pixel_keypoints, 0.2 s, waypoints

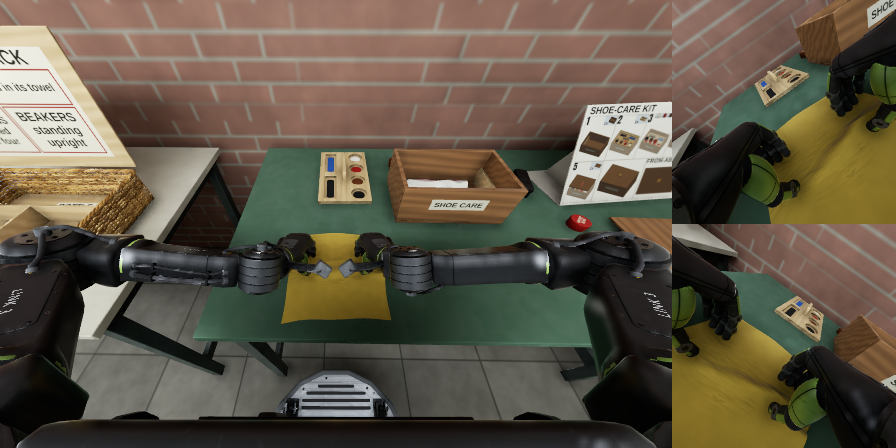R 67 99 590, -15 56 81, -13 -83 55, 32, tips 16 23 125, 21 70 125, 4 70 125, -13 71 122, -28 73 109. L -71 100 589, 15 56 82, -11 83 -54, 35, tips 16 -21 125, 21 -70 125, 4 -70 125, -13 -71 122, -28 -72 109. Base. Head 0 49. Camera 528, 0 -66 -75

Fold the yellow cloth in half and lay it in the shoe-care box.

R538519507526564510522542503t500504499i500500500m500500500r500500500l500500500 L459520507470565511474542503t500493499i500500500m500500500r500500500l500500500 B500500500
